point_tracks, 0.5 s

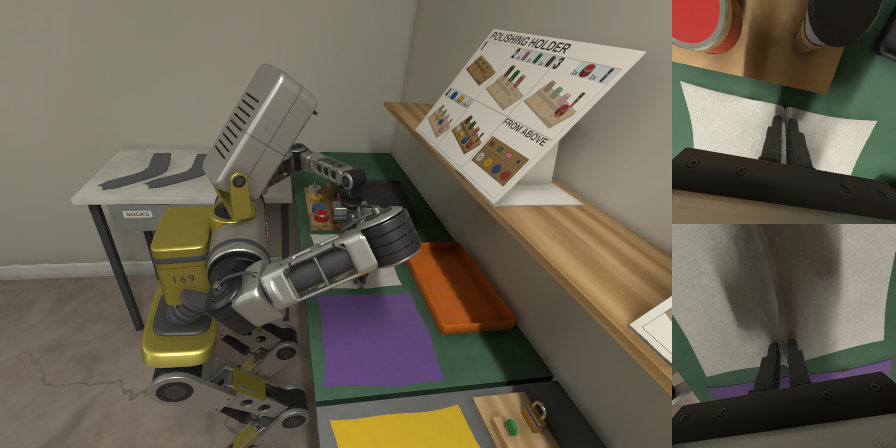R 66 156 948, -8 83 55, 99 -1 16, 12. L 38 38 1123, -8 83 55, 99 -1 15, 7. Base. Camera 661, 8 -83 -55
0: (363.7, 244.6, 0.882)
1: (352.9, 278.4, 0.945)
2: (363.9, 278.0, 0.950)
10: (349.9, 203.5, 1.056)
11: (350.3, 234.2, 1.125)
12: (342.3, 234.4, 1.121)
base: (0.000, 0.000, 0.000)

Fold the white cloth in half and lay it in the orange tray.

0: (363.6, 245.4, 0.884)
1: (354.0, 279.2, 0.948)
2: (362.8, 278.7, 0.952)
10: (350.0, 204.3, 1.058)
11: (349.4, 234.9, 1.126)
12: (342.9, 235.1, 1.122)
